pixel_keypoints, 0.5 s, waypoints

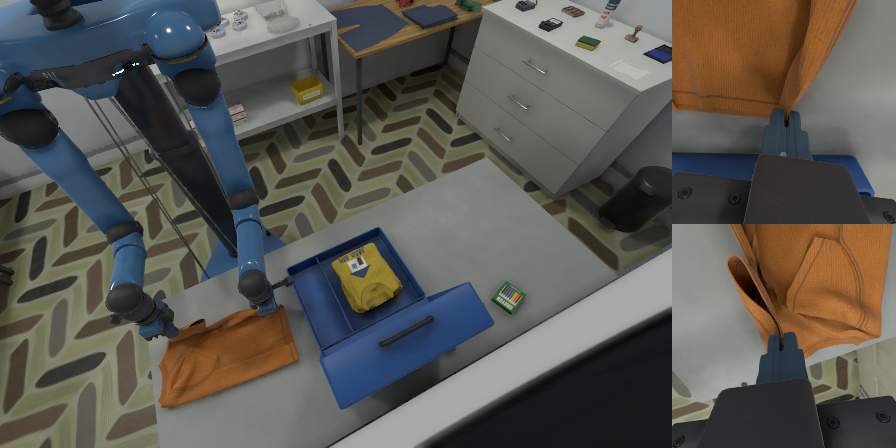R -492 326 921, 11 64 76, 30 70 -64, 2. L -209 277 1016, 7 51 86, -31 -80 51, 3. Base. Camera 1823, -8 -55 -83

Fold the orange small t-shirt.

R322671504344688502344694509 L431624494439631497439637503
